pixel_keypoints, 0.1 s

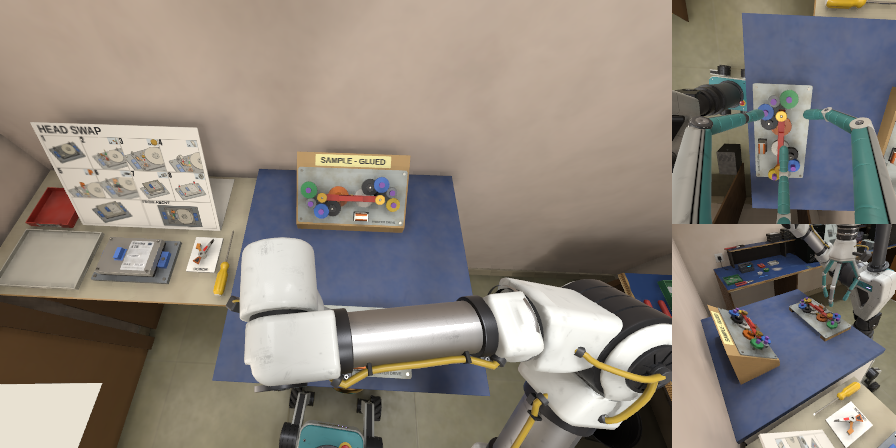R -61 197 561, 0 48 88, 51 -76 41, 68, tips 0 -41 199, 35 20 199, -35 20 199. Base. Camera 739, 0 -47 -88

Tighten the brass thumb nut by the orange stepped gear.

R448612432443671441472604449t500499500i501501500m499500500
